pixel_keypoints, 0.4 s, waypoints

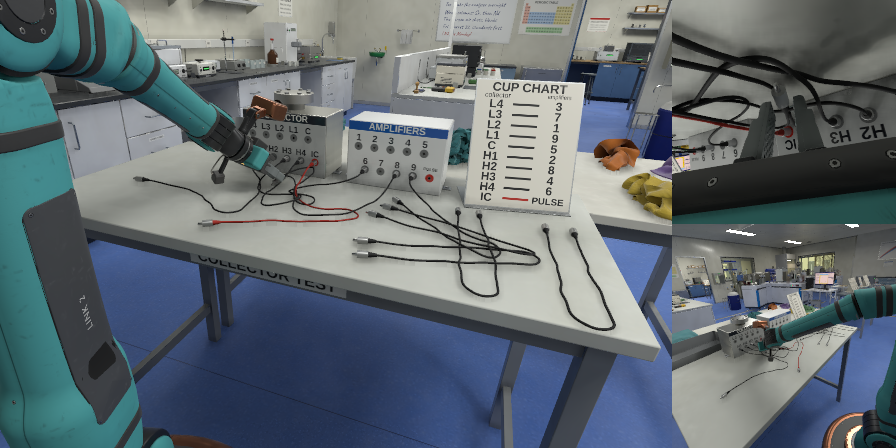R -154 -125 1024, 51 36 78, -72 -32 62, 21. Camera 364, 3 -90 -43

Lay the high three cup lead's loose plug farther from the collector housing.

R407394502
